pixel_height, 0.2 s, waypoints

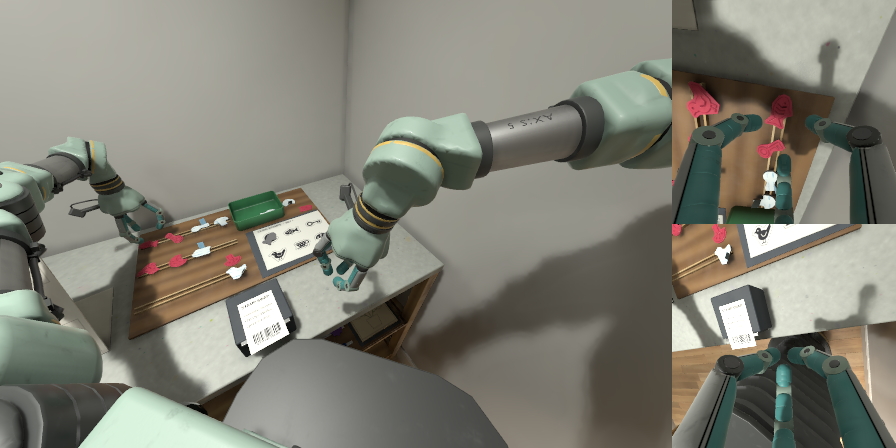R 2 340 242, -32 95 8, 92 33 -23, 11, tips 0 -14 147, 12 7 147, -12 7 147. L -580 474 490, 0 100 0, -94 0 35, 56, tips 0 36 147, 31 -18 147, -31 -18 147. Base. Camera 539, 0 67 74, 100 0 0

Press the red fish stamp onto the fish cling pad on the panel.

R336271199500500500501t500499501i500500500m500500500 L144229065t500500500i500500500m500500500 B500500500
